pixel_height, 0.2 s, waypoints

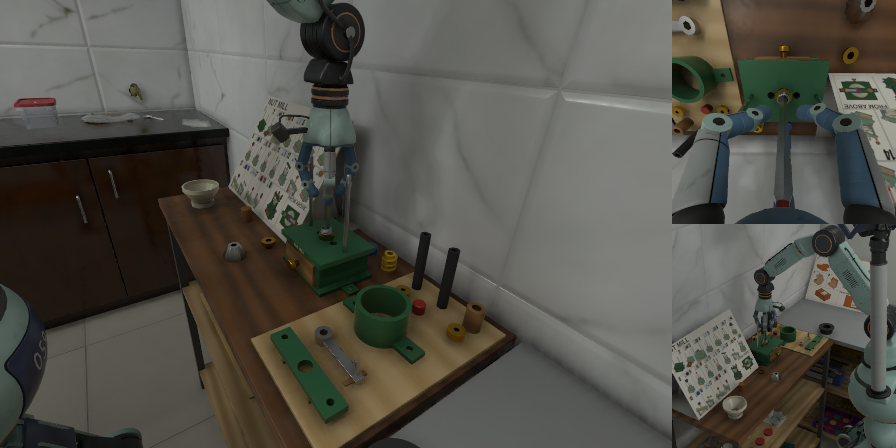R -7 229 576, 0 100 0, -7 0 100, 34, tips 0 -25 146, 22 13 147, -22 13 146. Base. Camera 394, 2 45 89, 100 -4 0

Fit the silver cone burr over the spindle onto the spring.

R327156230500500500501t500500500i501500500m499500500 B500500500
